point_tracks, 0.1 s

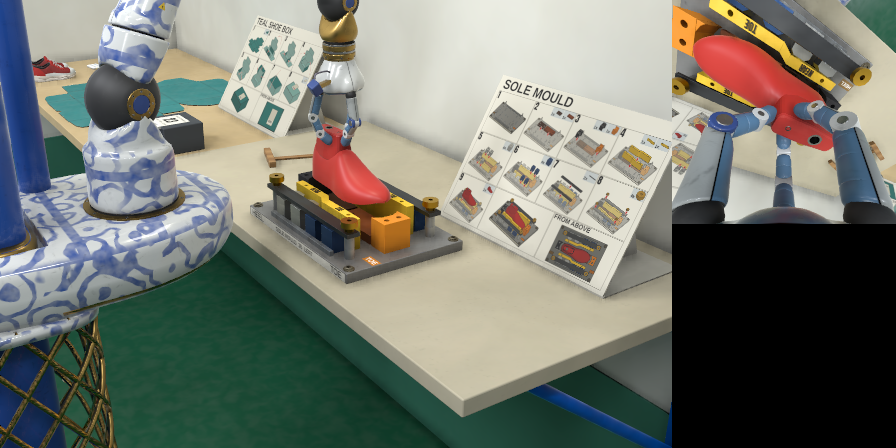R 9 -163 1600, 2 91 40, -52 -34 79, 23, tips 0 -17 145, 19 10 146, -18 10 146. Base. Camera 1487, -1 -92 -40
0: (338.4, 72.7, 1.552)
1: (345.7, 138.9, 1.583)
2: (333.5, 132.9, 1.617)
3: (0.000, -0.017, 0.145)
4: (0.019, 0.010, 0.146)
5: (-0.018, 0.010, 0.146)
base: (0.000, 0.000, 0.000)

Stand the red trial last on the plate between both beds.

0: (341.1, 79.5, 1.555)
1: (344.8, 144.7, 1.591)
2: (336.9, 140.6, 1.614)
3: (0.000, 0.000, 0.136)
4: (-0.013, -0.003, 0.125)
5: (0.010, -0.001, 0.128)
